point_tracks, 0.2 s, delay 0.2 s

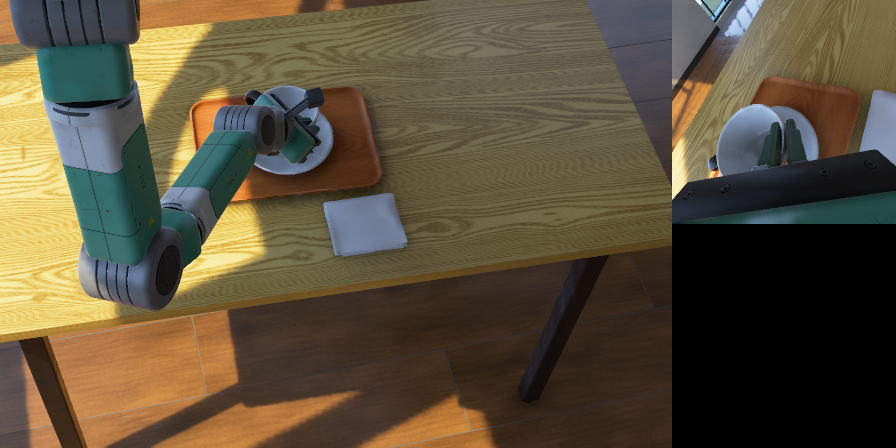R -46 -158 1746, 38 -10 92, 68 70 -21, 8. Base. Camera 1438, 5 -56 -82
0: (275.5, 127.9, 1.636)
1: (301.4, 120.8, 1.749)
2: (313.1, 132.6, 1.743)
base: (0.000, 0.000, 0.000)

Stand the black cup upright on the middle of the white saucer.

0: (274.8, 133.0, 1.645)
1: (302.0, 126.7, 1.757)
2: (310.2, 135.1, 1.753)
